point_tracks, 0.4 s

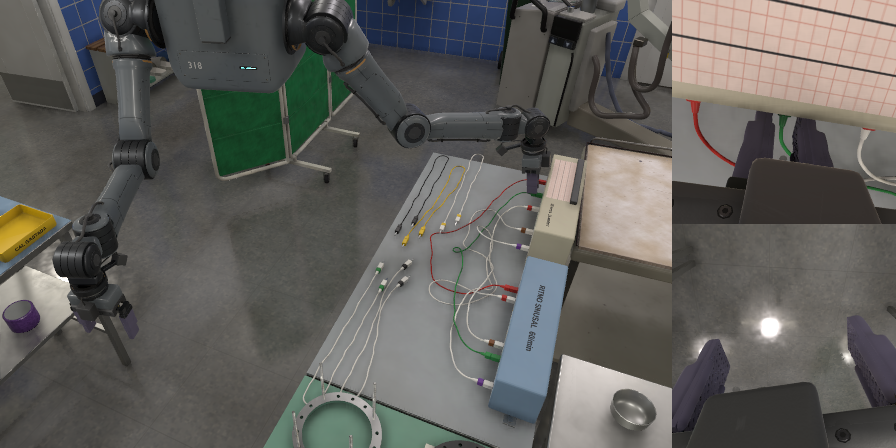R -495 228 1142, 3 76 65, -98 -10 17, 94. L 587 -111 1547, 20 80 57, -42 59 -69, 18. Base. Camera 996, -3 -76 -65
0: (92.1, 289.6, 1.064)
1: (134.0, 330.2, 1.132)
2: (86.9, 323.3, 1.151)
10: (532.4, 150.4, 1.479)
11: (530.8, 189.3, 1.534)
12: (532.9, 182.3, 1.560)
base: (0.000, 0.000, 0.000)

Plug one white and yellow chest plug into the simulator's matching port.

0: (92.0, 289.6, 1.064)
1: (133.9, 330.2, 1.132)
2: (86.8, 323.3, 1.151)
10: (523.3, 144.7, 1.463)
11: (519.8, 184.5, 1.517)
12: (524.8, 178.2, 1.540)
